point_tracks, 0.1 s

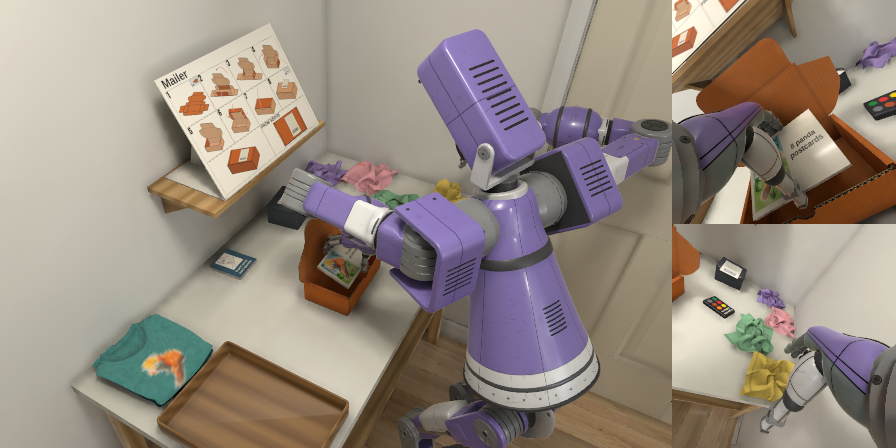R 433 -159 1569, 0 77 64, -72 -45 53, 96, tips 15 -13 123, 21 106 124, 4 106 125, -13 107 122. L 29 92 1444, -32 62 72, 83 55 -11, 96, tips 15 12 123, 21 -101 124, 4 -102 125, -12 -101 121. Base. Camera 1875, 1 -77 -64
0: (485.2, 135.9, 1.492)
1: (494.7, 178.2, 1.538)
2: (461.5, 163.2, 1.600)
3: (0.015, -0.013, 0.123)
4: (0.021, 0.106, 0.124)
5: (0.004, 0.106, 0.125)
6: (-0.013, 0.107, 0.122)
10: (360.8, 229.7, 1.358)
11: (362.9, 267.6, 1.438)
12: (328.4, 244.4, 1.450)
13: (0.015, 0.012, 0.123)
14: (0.021, -0.101, 0.124)
15: (0.004, -0.102, 0.125)
16: (-0.012, -0.101, 0.121)
base: (0.000, 0.000, 0.000)

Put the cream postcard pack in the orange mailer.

0: (485.2, 135.8, 1.491)
1: (494.8, 178.1, 1.537)
2: (461.6, 163.1, 1.599)
4: (0.021, 0.105, 0.124)
10: (357.6, 235.8, 1.375)
11: (359.6, 271.8, 1.455)
12: (328.9, 252.2, 1.468)
13: (0.015, -0.024, 0.127)
14: (0.021, -0.078, 0.126)
15: (0.004, -0.095, 0.126)
16: (-0.012, -0.096, 0.122)
